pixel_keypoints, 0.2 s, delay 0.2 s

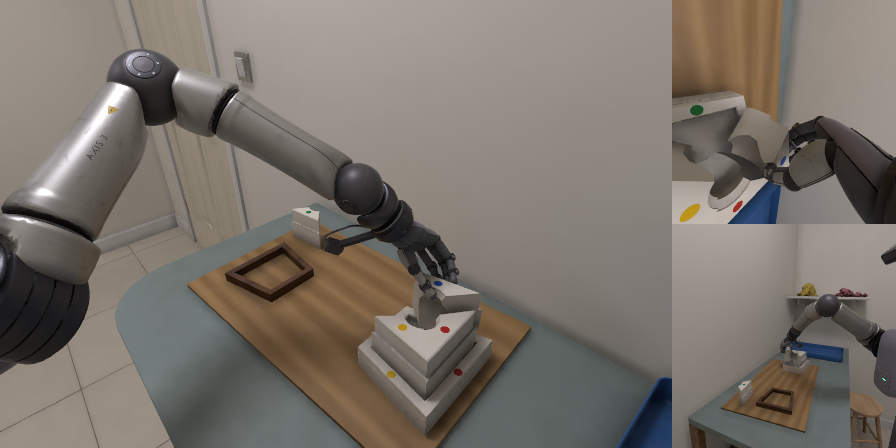R 152 96 606, 44 90 -9, 57 -20 80, 28, tips 13 20 104, 18 61 105, 3 60 105, -11 55 102. Base. Camera 531, -5 -86 -50

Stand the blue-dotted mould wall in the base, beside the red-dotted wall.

R560493497592603506600592486t501516496i499489498m500496499r500499500 B500500500
